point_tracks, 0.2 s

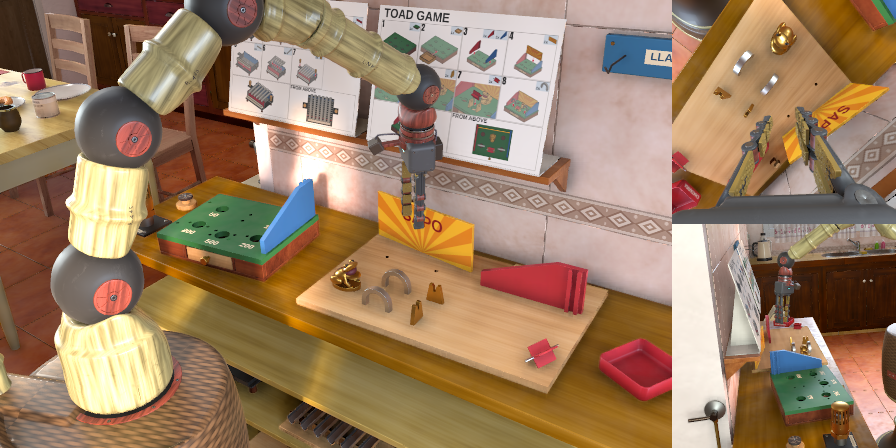R 162 -23 1429, 5 80 59, -15 -58 80, 38. Base. Camera 829, -6 -89 -46
0: (415.7, 161.0, 1.358)
1: (418.3, 219.8, 1.406)
2: (411.5, 203.6, 1.452)
base: (0.000, 0.000, 0.000)

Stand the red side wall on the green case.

0: (441.9, 168.8, 1.332)
1: (441.6, 228.1, 1.382)
2: (438.8, 210.4, 1.428)
